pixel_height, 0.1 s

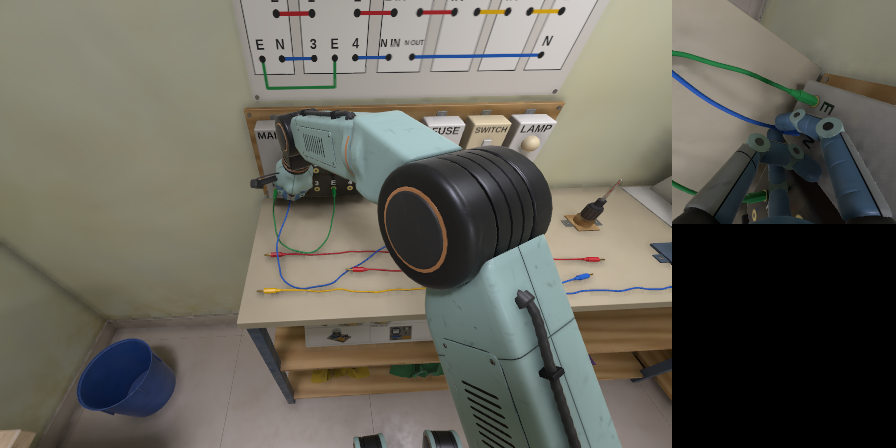R -120 459 557, -22 90 38, 4 -39 92, 18, tips 0 28 101, 9 -7 139, -8 -7 139. Base. Camera 535, 0 71 70, 100 0 0

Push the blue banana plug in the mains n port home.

R290195076500500500495t500500502i484506494m516505494 B500500500
